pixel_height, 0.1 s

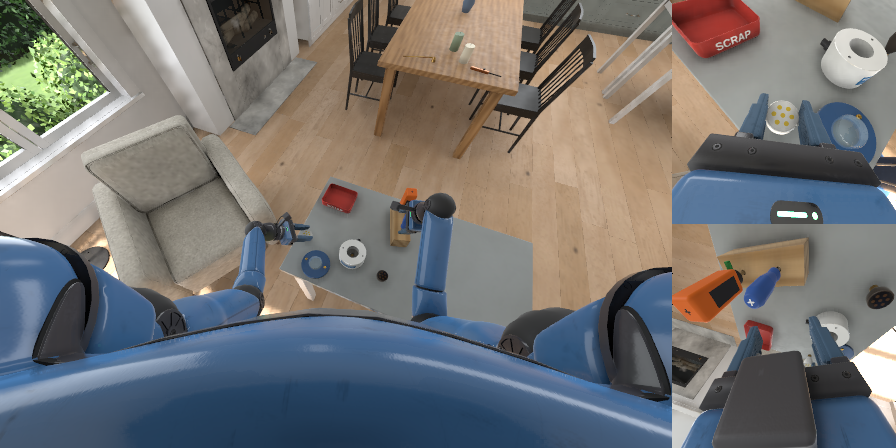R 245 715 393, -14 94 32, -7 31 -95, 68. L -122 869 421, 78 58 24, 30 0 -95, 43. Base. Camera 932, 0 88 47, 100 0 0

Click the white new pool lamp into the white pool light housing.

R405205245485509474500 L307232063500500500490 B500500500
